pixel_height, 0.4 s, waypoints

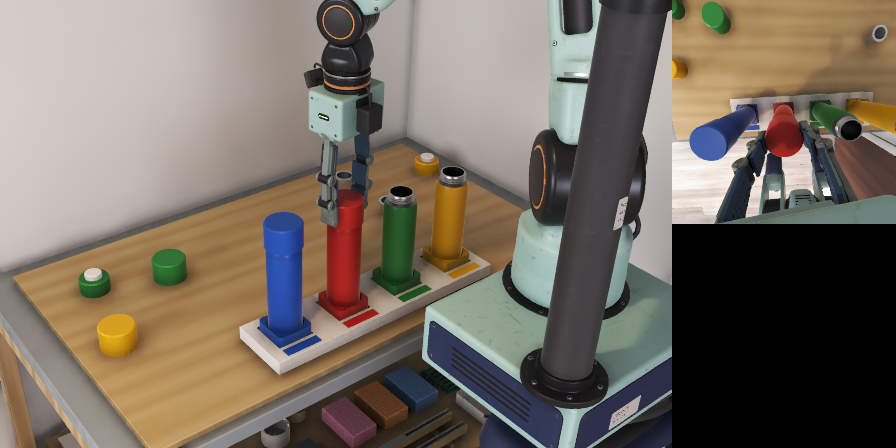R 22 645 1128, 0 100 1, 65 -1 76, 54. Base. Camera 864, 1 52 86, 100 -1 0

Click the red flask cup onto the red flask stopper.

R344203217500500500519 B500500500
